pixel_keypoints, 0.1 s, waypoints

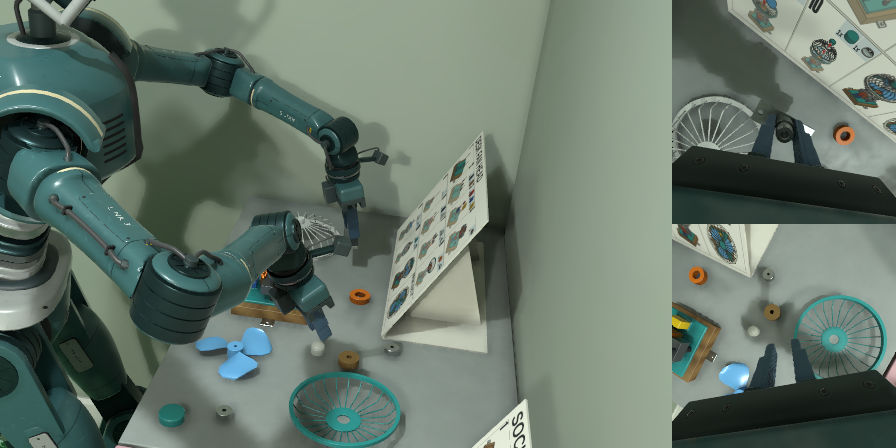R -28 164 1343, 29 72 63, 53 43 -73, 21. L 32 9 1712, 13 85 51, 25 47 -85, 24. Base. Camera 882, 8 -88 -46

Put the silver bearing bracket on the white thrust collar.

R458575500 L477405442487491450484485439 B501500500
